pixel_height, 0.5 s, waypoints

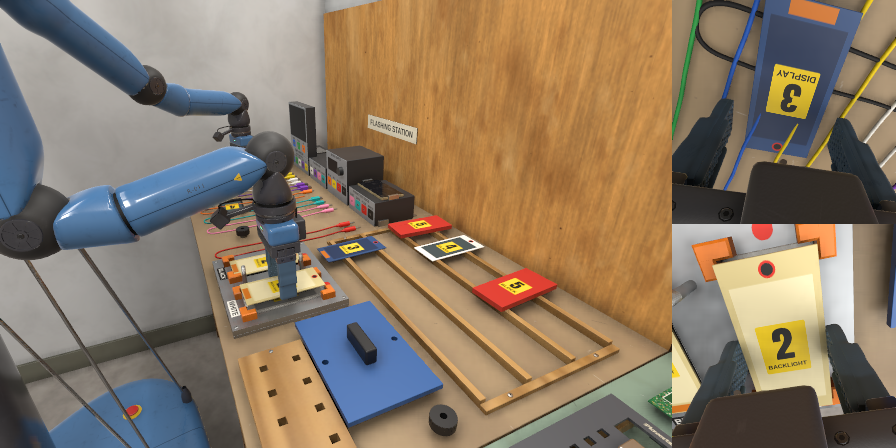R -104 371 575, 0 100 0, 40 0 -92, 65. L -327 380 1299, 0 100 0, 61 0 -79, 78. Base. Camera 405, -1 42 91, 100 2 0

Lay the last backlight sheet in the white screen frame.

R282287018500500500495 L244169024 B500500500
